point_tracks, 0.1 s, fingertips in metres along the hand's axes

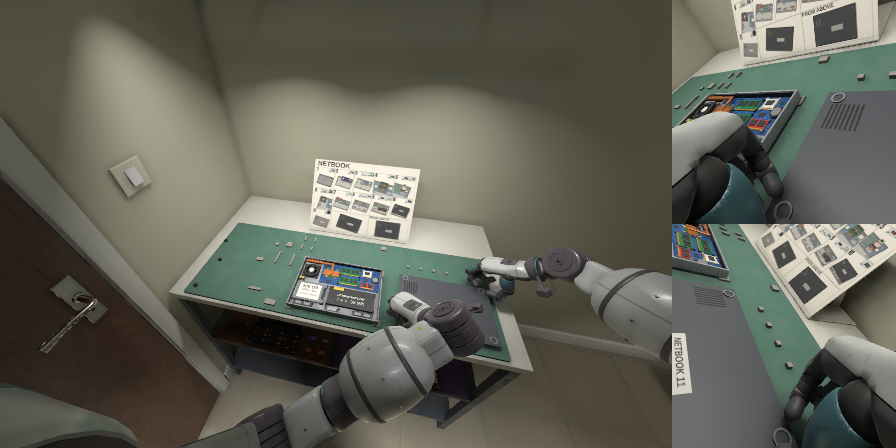R 481 218 805, -6 77 63, -58 -54 60, 12, tips 24 35 133, 26 81 135, 9 54 93. L 202 295 724, 5 72 69, 58 54 -61, 12, tips 24 -36 133, 26 -81 135, 8 -54 93. Base. Head 13 41. Camera 721, 0 -76 -65
0: (498.2, 265.0, 0.729)
1: (485.1, 292.5, 0.795)
2: (476.0, 285.6, 0.815)
3 thumb: (0.024, 0.035, 0.133)
4 index: (0.026, 0.081, 0.135)
5 middle: (0.009, 0.054, 0.093)
10: (409.4, 302.3, 0.641)
11: (406.9, 326.5, 0.715)
12: (398.9, 318.0, 0.734)
13 thumb: (0.024, -0.036, 0.133)
14 index: (0.026, -0.081, 0.135)
15 middle: (0.008, -0.054, 0.093)
base: (0.000, 0.000, 0.000)
head: (0.224, 0.714)

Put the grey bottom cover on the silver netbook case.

0: (497.5, 266.2, 0.733)
1: (484.5, 293.5, 0.799)
2: (475.4, 286.7, 0.819)
5 middle: (0.009, 0.055, 0.092)
10: (409.3, 302.4, 0.643)
11: (407.0, 326.5, 0.716)
12: (398.9, 318.1, 0.735)
13 thumb: (0.024, -0.035, 0.133)
head: (0.223, 0.714)
